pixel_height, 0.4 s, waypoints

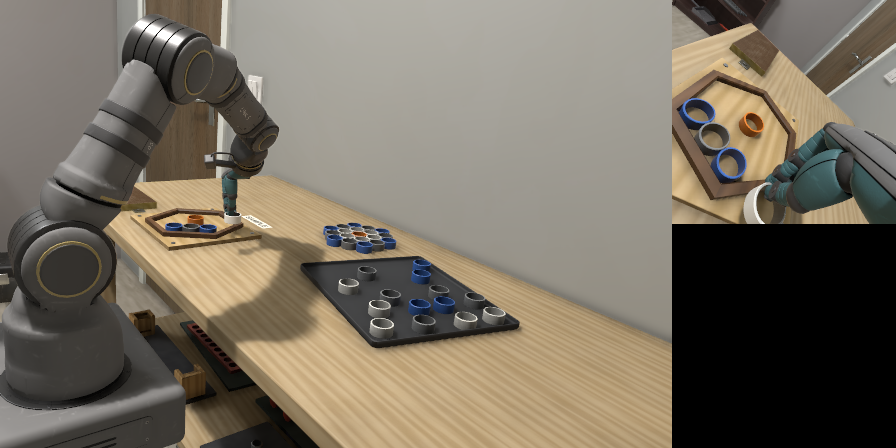R -186 314 1083, -3 100 4, -38 -4 93, 0, tips 12 33 105, 17 41 105, 3 43 105. Base. Camera 374, 3 28 96, 100 -10 0

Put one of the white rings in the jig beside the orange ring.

R185207051502465501501t503511496i499496499m500497499 B500500500
